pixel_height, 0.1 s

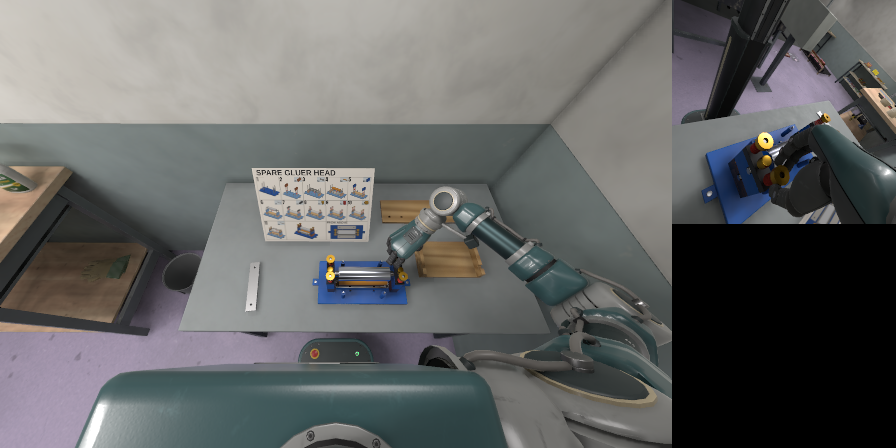R 192 636 249, 0 100 0, -83 0 -56, 22, tips 15 27 124, 24 65 125, 7 64 126, -10 40 66, -22 39 60. Base. Head 0 60. Camera 797, 0 86 50, 100 0 0

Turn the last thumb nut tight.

R399258160500450499488t501512497i499495499m499495498r500500498l501500498 B500500500
